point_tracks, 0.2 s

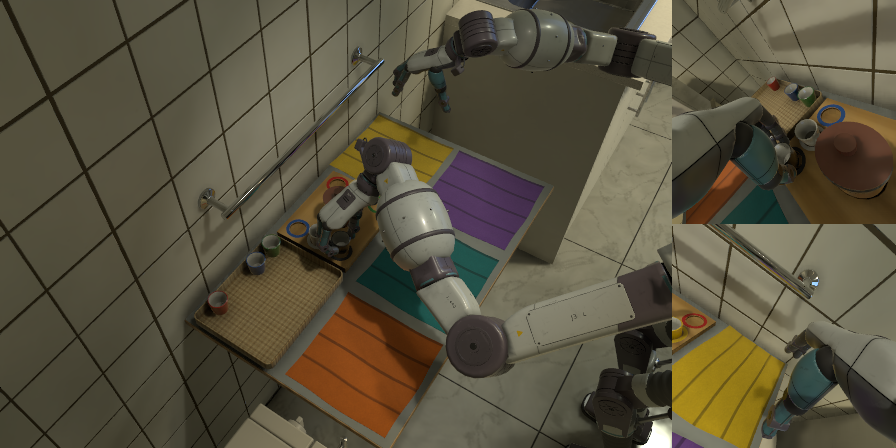R 224 -331 1689, 2 63 78, -85 -40 34, 119, tips 21 -14 152, 30 130 154, 6 130 155. L 9 36 1528, 3 63 77, 83 -45 33, 35, tips 21 -28 153, 30 -83 155, 5 -84 154. Base. Camera 1278, -2 -63 -78
0: (424.2, 59.0, 1.595)
1: (444.5, 105.6, 1.665)
2: (397.0, 88.2, 1.713)
3: (0.021, -0.014, 0.152)
4: (0.030, 0.130, 0.154)
5: (0.006, 0.130, 0.155)
10: (337.4, 205.1, 1.435)
11: (348.5, 232.8, 1.537)
12: (329.2, 243.4, 1.519)
13: (0.021, -0.028, 0.153)
14: (0.030, -0.083, 0.155)
15: (0.005, -0.084, 0.154)
base: (0.000, 0.000, 0.000)

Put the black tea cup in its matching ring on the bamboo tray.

0: (424.3, 59.0, 1.595)
1: (444.5, 105.6, 1.665)
2: (397.0, 88.2, 1.712)
10: (337.4, 205.9, 1.437)
11: (346.0, 235.0, 1.537)
12: (331.9, 242.7, 1.523)
13: (0.023, -0.038, 0.152)
14: (0.029, -0.076, 0.153)
15: (0.006, -0.082, 0.153)
